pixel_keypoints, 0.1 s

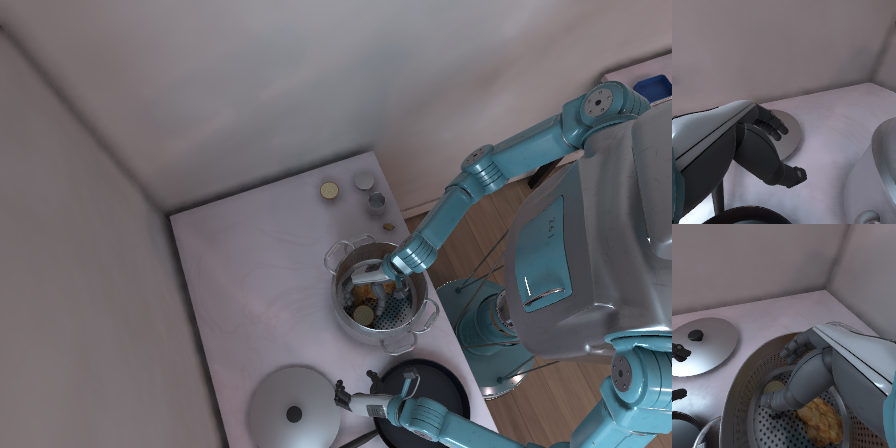R 69 198 1219, -4 81 58, -89 -29 35, 63, tips 15 8 124, 21 85 125, 4 86 126. L 47 376 1194, -22 -25 94, 94 -33 13, 59, tips 15 -10 124, 21 -84 125, 4 -84 125. Base. Camera 1380, 0 -36 -93

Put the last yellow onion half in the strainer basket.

R533543468545611469511590472t500497500i500503500m500503500 L533776500533723500504739500t500500500i500500500m500501500 B500500500
